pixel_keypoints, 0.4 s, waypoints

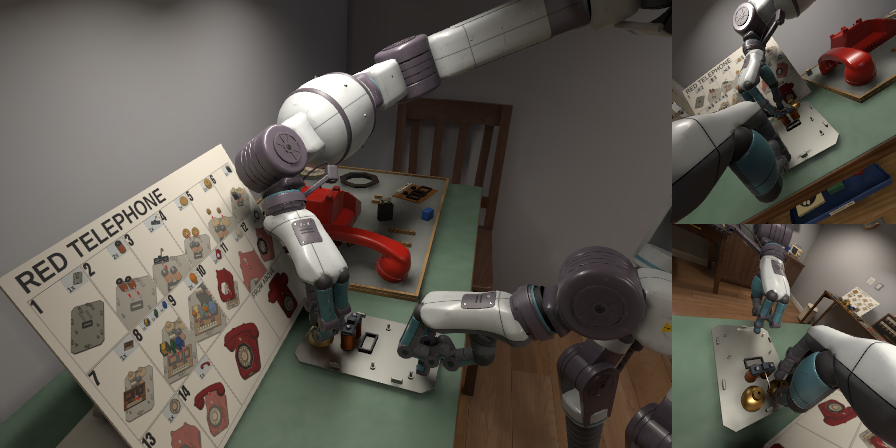R -21 145 724, 2 91 41, 45 36 -82, 11, tips 21 39 153, 33 70 155, 9 71 155. L 127 200 679, -26 82 51, 91 39 -16, 0, tips 30 -54 100, 25 -62 154, 8 -54 93. Base. Camera 503, 1 -90 -44

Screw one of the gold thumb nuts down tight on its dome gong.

R484538502484639497486652507t501507498i500498500m500495498 L623624506596723504582714504t500499500i499494501m500500500 B500500500
